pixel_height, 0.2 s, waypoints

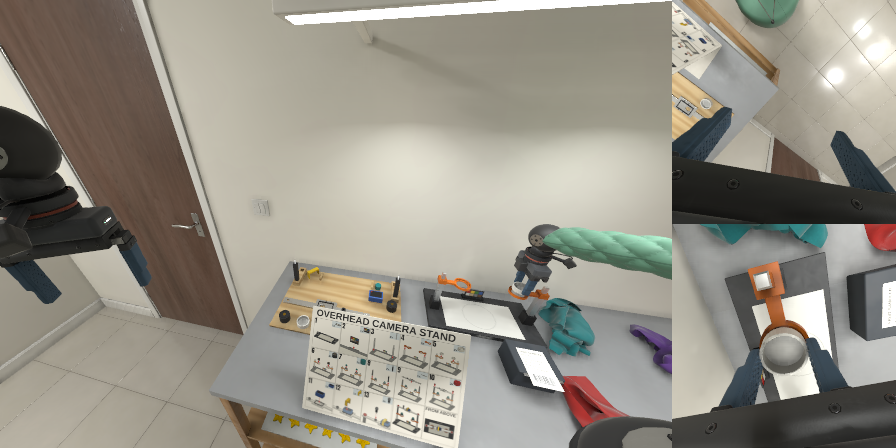R 673 601 589, 4 100 -1, -22 0 -98, 48. L -373 258 256, 0 100 0, -96 0 -29, 110. Base. Camera 796, 0 50 87, 100 0 0

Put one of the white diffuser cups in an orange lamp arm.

R521285195500500500490 L098284538500500500500 B500500500
